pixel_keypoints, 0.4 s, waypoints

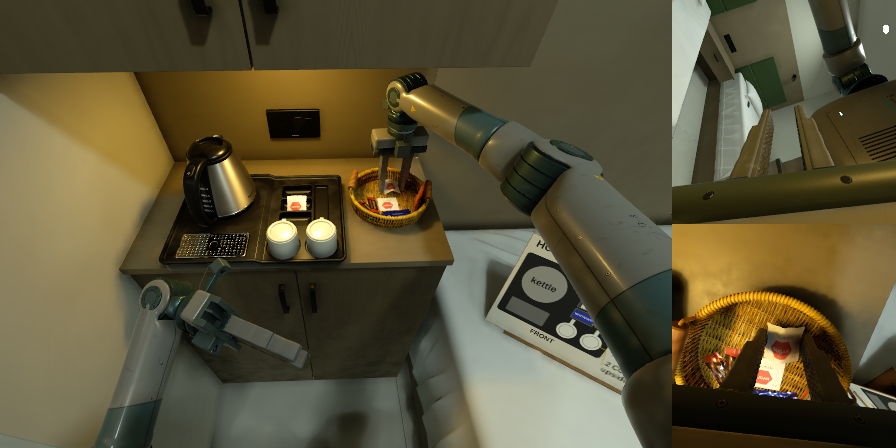R 151 -105 862, 0 67 74, 99 -9 8, 44. L -61 191 463, 91 22 -36, -17 -59 -79, 28. Base. Head -2 47. Camera 1467, 0 -68 -74

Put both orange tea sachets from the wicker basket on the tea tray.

R562384396539430432564427433 L394651499 B500500500
